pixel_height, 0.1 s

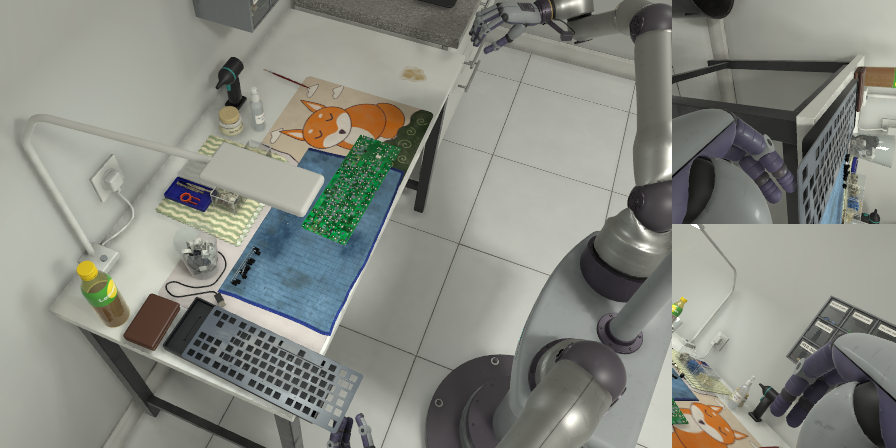R 379 991 1270, -66 74 -12, -73 -67 -15, 33, tips 16 26 137, 25 76 137, 5 76 138, -14 78 134. L 30 1184 365, -13 -31 94, 74 -66 -11, 34, tips 16 -26 137, 25 -76 138, 6 -76 137, -14 -77 134. Camera 1193, 0 81 58, 100 0 0

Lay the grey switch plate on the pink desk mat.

R482043203500500500501t500500500i500500500m500500500r500500500 L342416009500499500499t500500499i500500500m500500500r500500500
